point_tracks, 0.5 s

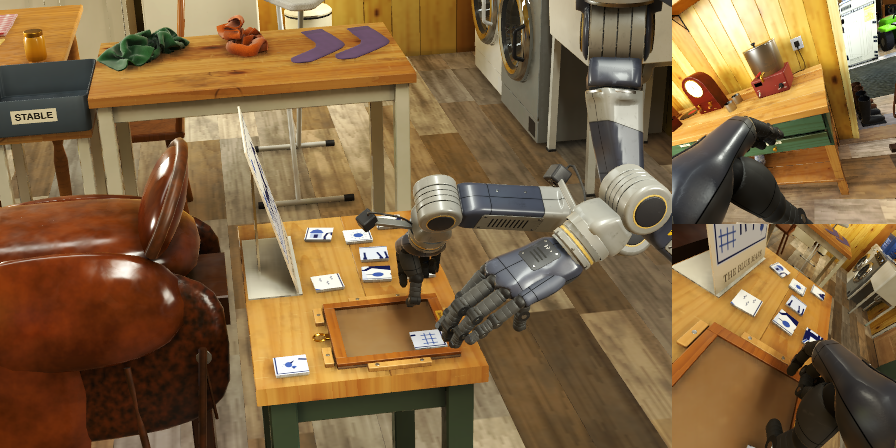R 116 117 1837, -4 92 39, -9 -39 92, 37, tips 15 11 113, 16 82 113, 6 43 71, -10 41 62, -22 40 56. L 182 123 1377, -34 79 51, 84 2 53, 96, tips 15 12 123, 21 -106 124, 4 -106 125, -13 -107 122, -28 -104 102. Base. Camera 931, -4 -91 -42
0: (410.6, 226.7, 1.791)
1: (408.4, 301.9, 1.811)
2: (403.2, 286.5, 1.863)
3: (0.015, 0.011, 0.113)
4: (0.016, 0.082, 0.113)
5: (0.006, 0.043, 0.071)
6: (-0.010, 0.041, 0.062)
7: (-0.022, 0.040, 0.056)
10: (524.3, 246.8, 1.316)
11: (518.6, 321.9, 1.408)
12: (445.5, 324.6, 1.346)
13: (0.015, 0.012, 0.123)
14: (0.021, -0.106, 0.124)
15: (0.004, -0.106, 0.125)
16: (-0.013, -0.107, 0.122)
17: (-0.028, -0.104, 0.102)
base: (0.000, 0.000, 0.000)

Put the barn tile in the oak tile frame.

0: (390.2, 199.3, 1.899)
1: (376.9, 269.5, 1.918)
2: (374.5, 255.3, 1.971)
5: (0.006, 0.044, 0.074)
6: (-0.010, 0.041, 0.065)
7: (-0.022, 0.040, 0.058)
10: (523.9, 246.8, 1.316)
11: (518.3, 321.9, 1.408)
12: (445.3, 324.7, 1.346)
